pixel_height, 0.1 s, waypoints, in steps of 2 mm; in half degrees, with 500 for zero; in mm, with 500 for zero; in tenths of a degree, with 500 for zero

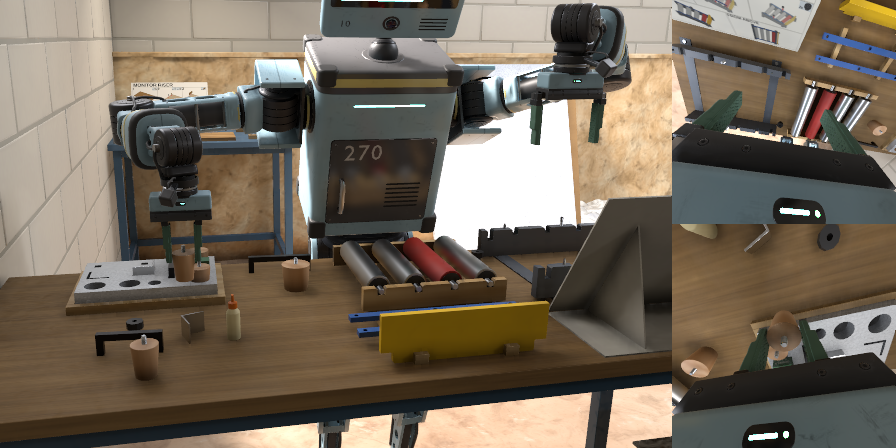R -287 400 1213, 0 100 0, -98 0 -21, 42. L 437 178 1271, 1 100 1, -98 1 -20, 110. Base. Camera 1363, 0 27 96, 100 -1 0

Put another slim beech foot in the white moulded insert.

R140249481500499500494 L564136593499500501500 B500500500
